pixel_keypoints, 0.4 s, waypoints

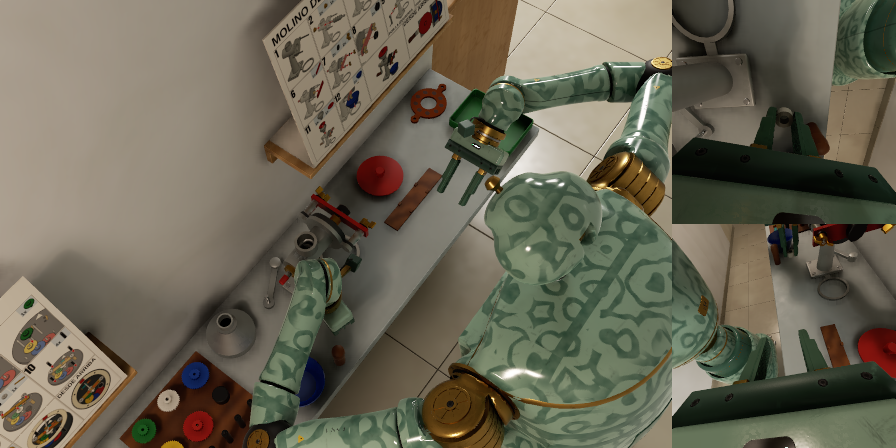R 235 -61 1585, -44 86 27, -79 -51 34, 41. L -6 187 1561, 12 42 90, 58 70 -41, 22. Base. Camera 2315, -7 -47 -88

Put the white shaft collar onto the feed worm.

R645375500628465500603443500 L447640482478639489472626481 B500500500
